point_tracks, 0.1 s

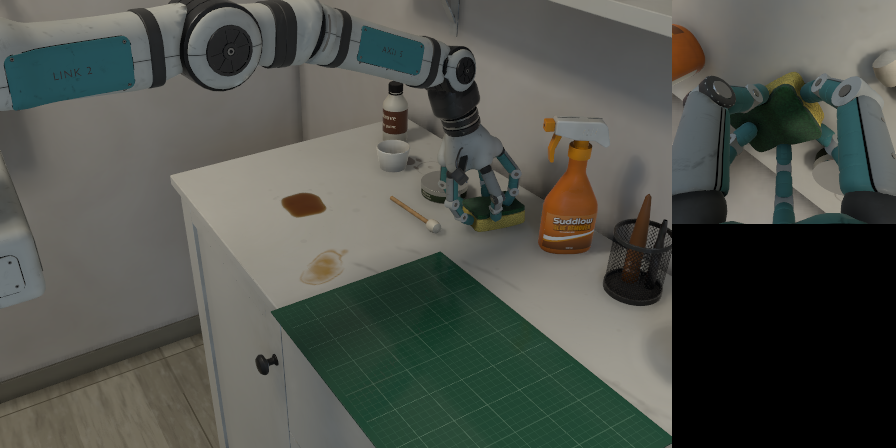R 251 -34 1221, 33 80 50, -32 -40 86, 60, tips 0 -37 147, 37 -12 147, 23 32 147, -22 31 147, -36 -12 147. Camera 648, -2 -85 -52
0: (466.0, 142.4, 1.161)
1: (494.6, 212.2, 1.187)
2: (471.1, 194.4, 1.255)
3: (0.000, -0.037, 0.147)
4: (0.037, -0.012, 0.147)
5: (0.023, 0.032, 0.147)
6: (-0.022, 0.031, 0.147)
7: (-0.036, -0.012, 0.147)

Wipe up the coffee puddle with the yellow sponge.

0: (465.9, 142.8, 1.161)
1: (491.7, 210.6, 1.195)
2: (473.4, 196.7, 1.248)
3: (0.000, -0.033, 0.147)
4: (0.031, -0.010, 0.146)
5: (0.020, 0.027, 0.146)
6: (-0.020, 0.027, 0.147)
7: (-0.031, -0.010, 0.146)
